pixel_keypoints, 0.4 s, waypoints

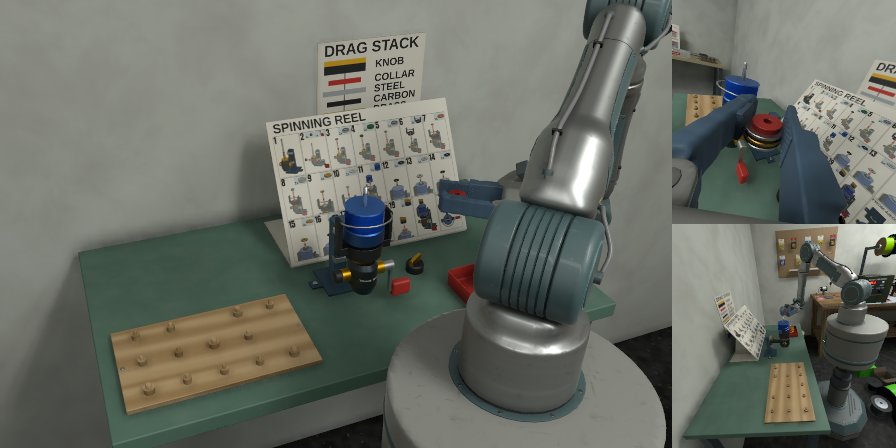R 198 -61 1268, -97 -13 18, 22 -50 83, 34. Base. Camera 836, 2 -85 -52

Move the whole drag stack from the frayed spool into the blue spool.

R605402437532400438537381436 B500500500
